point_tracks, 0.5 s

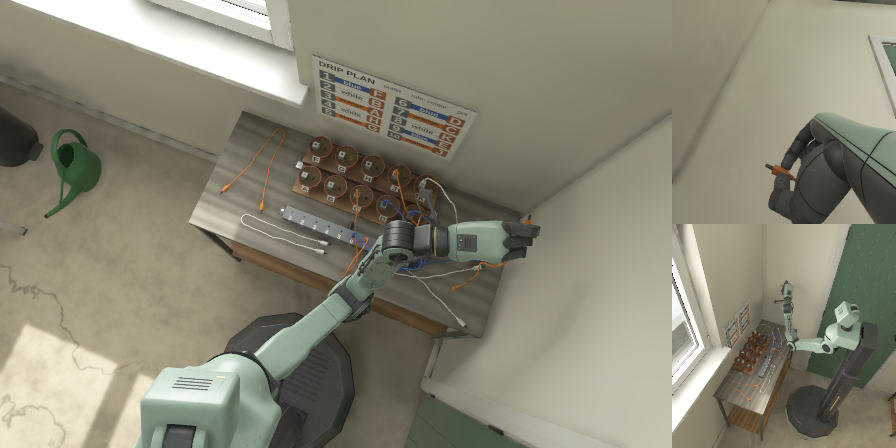R 389 12 967, 93 -7 35, 36 9 -93, 0, tips 24 41 129, 24 67 131, 8 54 76, -13 52 67. Base. Camera 1519, 0 -24 -97
0: (479.5, 233.5, 0.925)
1: (525.2, 228.4, 0.977)
2: (532.7, 229.5, 0.958)
3: (0.024, 0.041, 0.129)
4: (0.024, 0.067, 0.131)
5: (0.008, 0.054, 0.076)
6: (-0.013, 0.052, 0.067)
base: (0.000, 0.000, 0.000)

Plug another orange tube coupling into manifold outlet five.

0: (445.8, 239.0, 1.003)
1: (491.8, 239.6, 1.050)
2: (497.8, 239.4, 1.030)
3: (0.025, 0.046, 0.126)
4: (0.026, 0.062, 0.129)
6: (-0.013, 0.051, 0.067)
